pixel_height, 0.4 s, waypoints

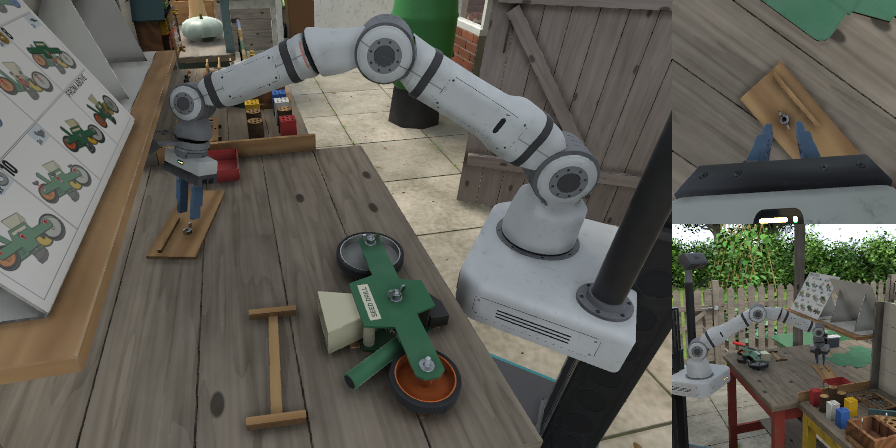R -308 507 778, -17 96 -22, -79 0 61, 32. Base. Camera 568, 0 57 82, 100 0 0

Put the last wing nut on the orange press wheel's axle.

R186227021500500500492 B500500500
